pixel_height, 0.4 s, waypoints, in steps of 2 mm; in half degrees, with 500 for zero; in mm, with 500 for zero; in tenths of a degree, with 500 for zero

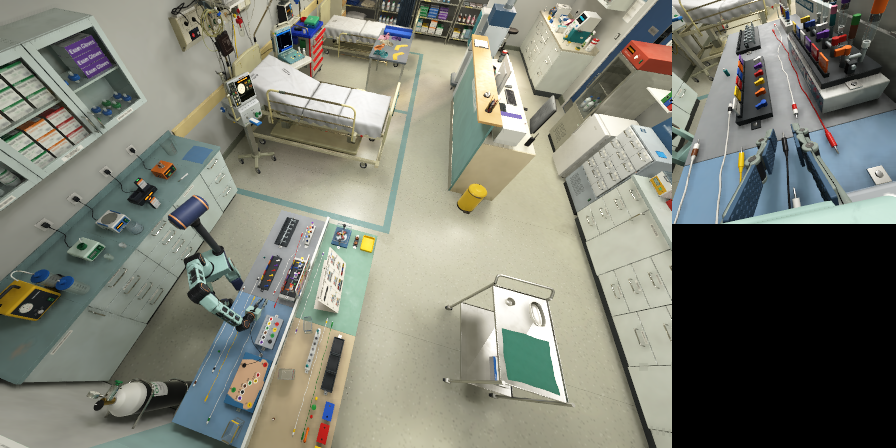R -457 1848 482, 23 65 73, 96 0 -29, 28. Base. Camera 2764, 4 84 54, 100 -5 0

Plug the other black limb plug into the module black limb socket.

R263302432500503500490
